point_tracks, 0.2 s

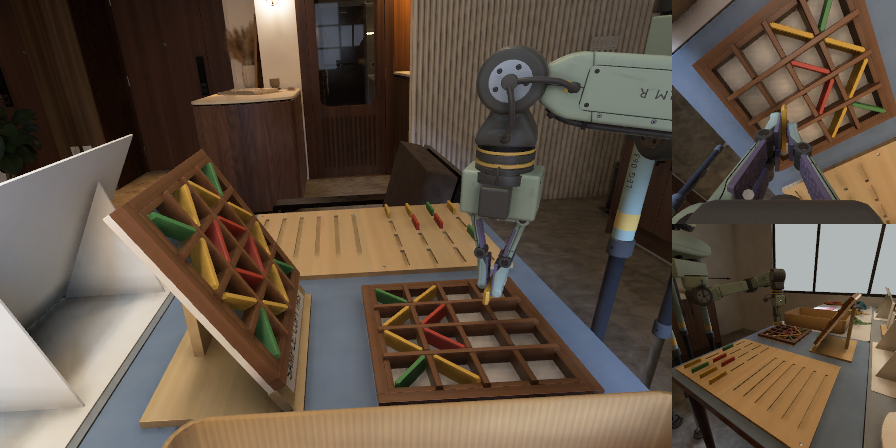R 206 69 526, 6 92 39, -86 -15 49, 6. Base. Camera 354, -5 -92 -38
0: (500.2, 188.6, 0.480)
1: (501.3, 277.5, 0.520)
2: (480.7, 273.2, 0.533)
base: (0.000, 0.000, 0.000)

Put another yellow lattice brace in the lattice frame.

0: (508.6, 203.6, 0.437)
1: (506.3, 299.3, 0.478)
2: (488.9, 294.6, 0.489)
